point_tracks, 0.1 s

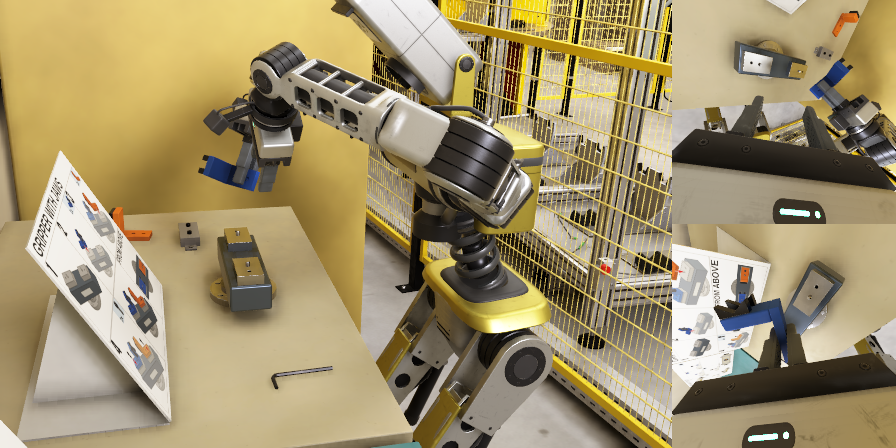R -166 -81 1358, -32 95 -6, 50 22 84, 10. L -114 -87 1166, -19 55 81, -21 -83 51, 56. Base. Camera 611, 3 -93 -36
0: (263.7, 114.7, 1.365)
1: (237.1, 175.3, 1.346)
2: (247.2, 179.8, 1.370)
10: (270.6, 114.6, 1.069)
11: (257.0, 147.2, 1.186)
12: (265.1, 186.5, 1.147)
base: (0.000, 0.000, 0.000)

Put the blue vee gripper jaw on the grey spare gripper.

0: (265.6, 106.7, 1.341)
1: (252.9, 168.2, 1.300)
2: (255.8, 172.2, 1.319)
10: (265.8, 100.2, 1.076)
11: (251.9, 126.0, 1.196)
12: (259.2, 167.2, 1.164)
